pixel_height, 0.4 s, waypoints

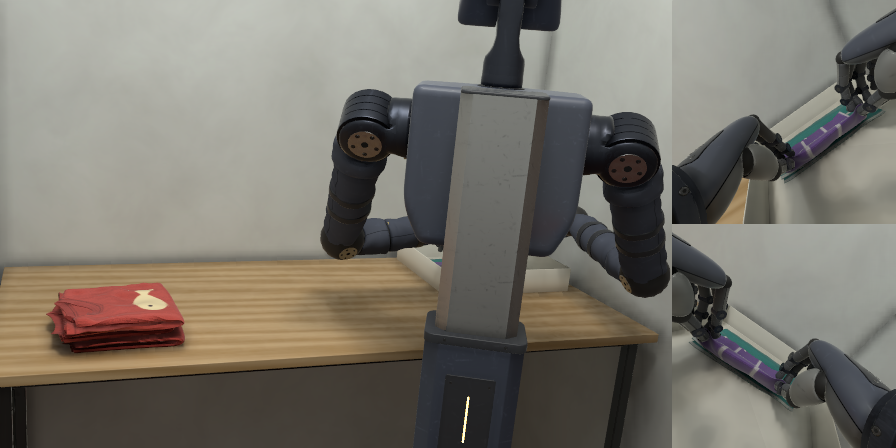R 479 539 1987, -30 89 35, -39 -45 81, 0, tips 15 41 123, 21 56 125, 4 56 125, -12 52 122, -28 54 109. L 344 539 1943, 3 89 46, 16 45 -88, 0, tips 15 -38 125, 23 -52 126, 4 -53 127, -13 -47 122, -27 -49 110. Base. Camera 610, 2 24 97, 100 -7 0

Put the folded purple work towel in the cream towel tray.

R506252066499500500501t500502499i500497499m500501500r500500500l500500500 L456253066499500500500t501481493i498512496m500507497l500500500 B500500500
